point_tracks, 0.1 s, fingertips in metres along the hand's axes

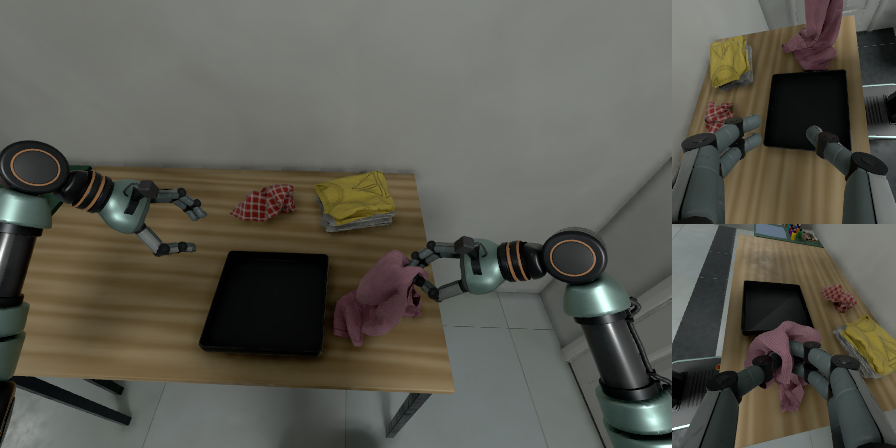R 145 90 575, -74 21 64, 15 -87 47, 0, tips 0 -8 143, 12 9 145, -12 10 145. L -271 10 597, 57 36 74, 0 90 -44, 49, tips 0 34 146, 12 -33 147, -12 -33 147. Base. Head 0 49. Camera 1529, 0 -66 -75
0: (484.2, 264.0, 0.499)
1: (414.9, 277.9, 0.571)
2: (415.3, 267.5, 0.580)
3 thumb: (0.000, -0.008, 0.143)
4 index: (0.012, 0.009, 0.145)
5 middle: (-0.012, 0.010, 0.145)
10: (122.0, 202.6, 0.509)
11: (186.4, 245.8, 0.582)
12: (193.8, 212.3, 0.613)
13 thumb: (0.000, 0.034, 0.146)
14 index: (0.012, -0.033, 0.147)
15 middle: (-0.012, -0.033, 0.147)
base: (0.000, 0.000, 0.000)
head: (-0.001, 0.851)

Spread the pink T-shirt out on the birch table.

0: (489.7, 250.4, 0.477)
1: (416.6, 268.1, 0.546)
2: (416.7, 257.4, 0.556)
3 thumb: (0.000, 0.012, 0.131)
4 index: (0.012, -0.007, 0.137)
5 middle: (-0.012, -0.007, 0.137)
10: (121.9, 202.6, 0.509)
11: (186.3, 245.8, 0.583)
12: (193.7, 212.2, 0.613)
13 thumb: (0.000, 0.033, 0.146)
15 middle: (-0.012, -0.032, 0.147)
